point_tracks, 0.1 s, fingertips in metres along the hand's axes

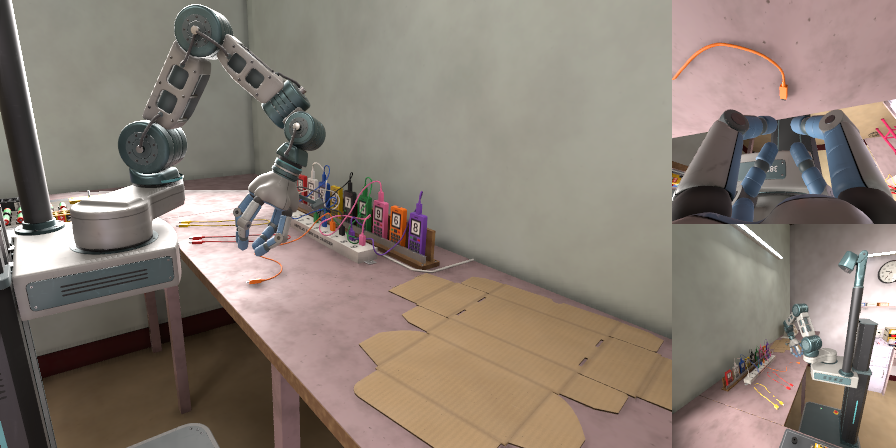R -181 40 944, -45 88 12, -38 -7 -92, 32, tips 0 -25 158, 25 0 158, 0 25 158, -25 0 158. Base. Camera 416, 1 -95 -30
0: (274.8, 191.6, 0.930)
1: (257.0, 241.9, 0.968)
2: (243.7, 241.3, 0.920)
3 thumb: (0.000, -0.025, 0.158)
4 index: (0.025, 0.000, 0.158)
5 middle: (0.000, 0.025, 0.158)
6 ring: (-0.025, 0.000, 0.158)
base: (0.000, 0.000, 0.000)

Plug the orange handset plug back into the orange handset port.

0: (274.8, 195.2, 0.933)
1: (257.1, 245.2, 0.972)
2: (243.9, 244.8, 0.924)
4 index: (0.026, 0.000, 0.158)
6 ring: (-0.026, 0.000, 0.158)
